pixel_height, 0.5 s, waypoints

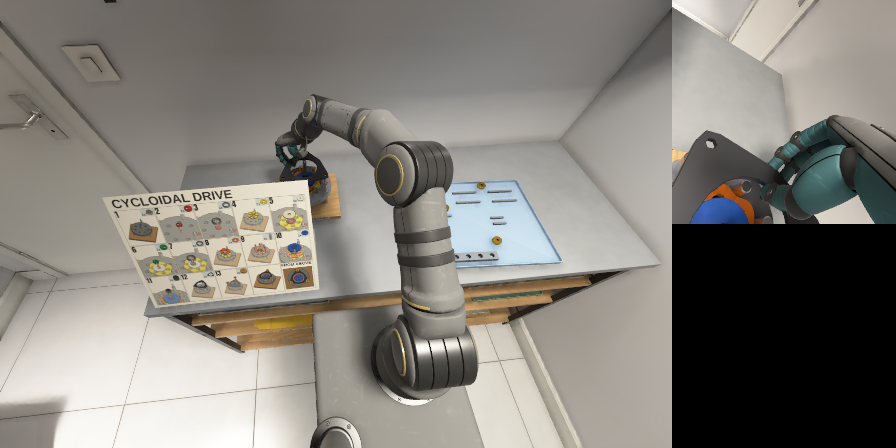R -133 547 578, 0 100 0, -88 0 48, 11, tips 13 28 104, 20 52 105, 5 51 105. Base. Head -6 57. Camera 690, 0 83 55, 100 0 0

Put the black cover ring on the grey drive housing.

R290165132500500500489t502525489i498488496m499487494 B500500500
